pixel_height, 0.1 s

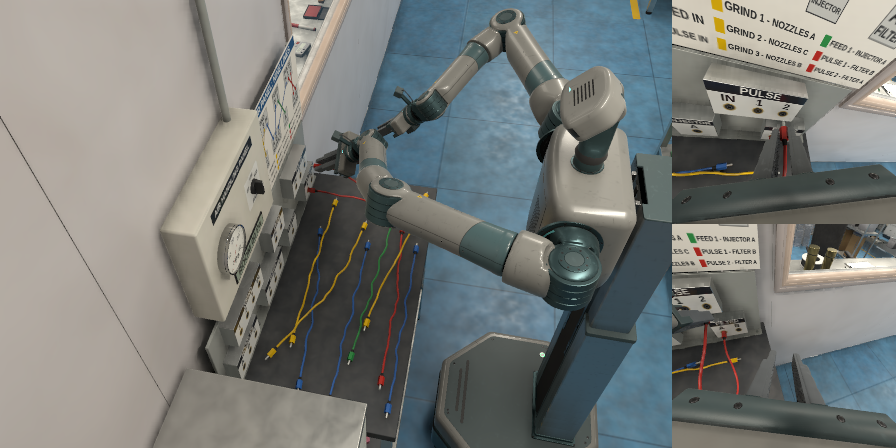R 81 1282 1507, -56 71 41, 59 0 81, 29. L -109 1317 1397, -62 67 41, 16 -40 90, 16. Base. Camera 1515, -3 75 66, 100 4 0

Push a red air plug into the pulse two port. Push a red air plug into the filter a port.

R377131233 L319164199500500500485
